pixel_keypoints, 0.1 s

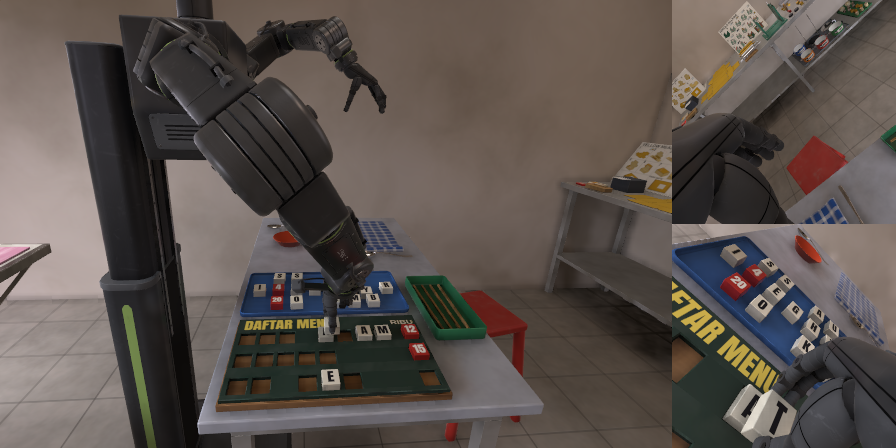R -9 195 716, -2 94 33, -9 -33 94, 31, tips 13 15 104, 20 58 105, 5 58 105, -8 35 48, -18 34 44. L 77 -314 963, -3 95 32, -99 0 -11, 81, tips 13 10 103, 18 -89 104, 3 -90 105, -11 -90 102, -24 -88 86. Base. Camera 482, 3 -95 -32

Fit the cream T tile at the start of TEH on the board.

R483589402482684414481665400t501516496i499492498m500491497r500500500l500500500 L530255500509326500545328500 B500500500
